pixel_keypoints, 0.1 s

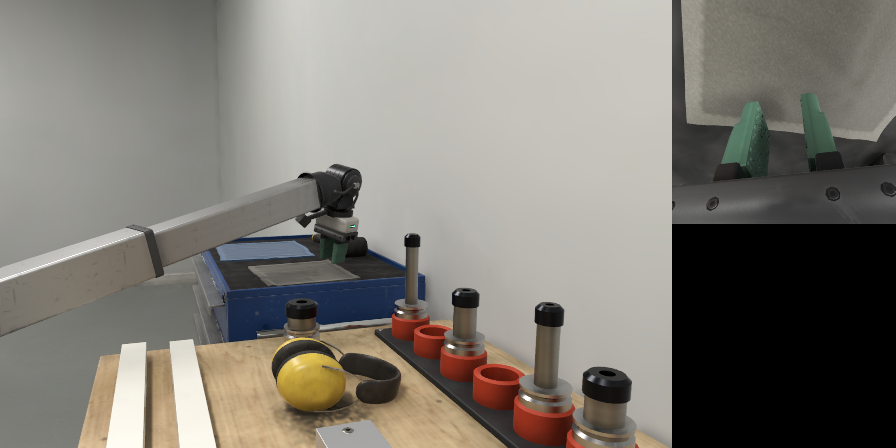R -9 76 1343, -13 96 25, -73 -26 63, 29. Camera 369, 0 -99 -14

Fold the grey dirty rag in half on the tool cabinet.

R484471526487546520473537528
